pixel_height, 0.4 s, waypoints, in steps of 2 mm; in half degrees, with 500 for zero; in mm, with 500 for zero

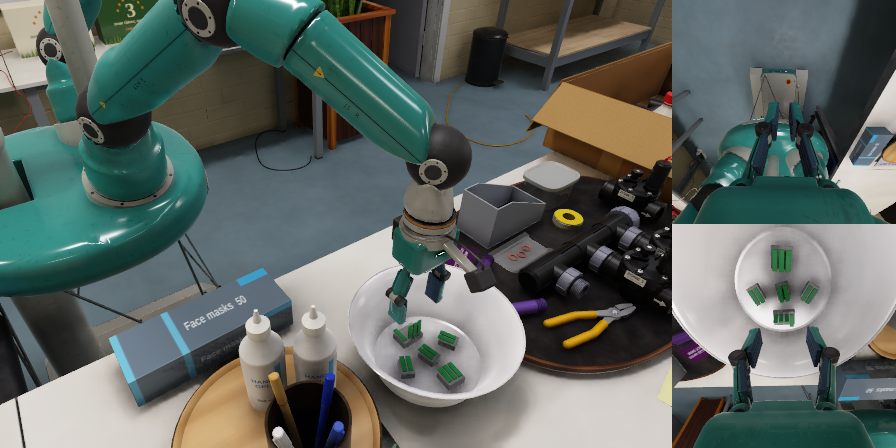R 114 487 453, 0 100 0, -82 0 -58, 58. L -137 284 1041, 0 100 0, 57 0 -82, 13. Camera 1295, 0 61 79, 100 0 0

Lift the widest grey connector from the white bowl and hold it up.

R409331370 L271034506500500500500
